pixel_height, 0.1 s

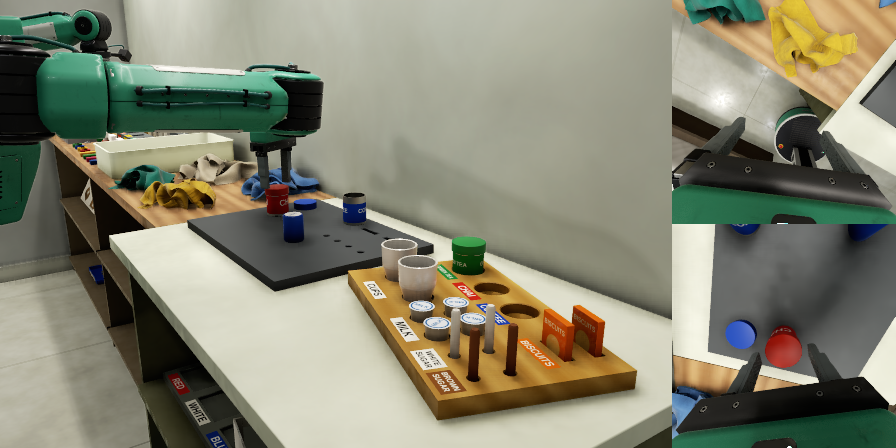R -145 279 1336, 1 100 -1, -54 0 -84, 68. L -565 137 1443, 0 100 0, 79 0 -62, 110. Base. Camera 378, -1 28 96, 100 2 0

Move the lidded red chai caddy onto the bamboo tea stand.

R275183090 L102116241 B500500500
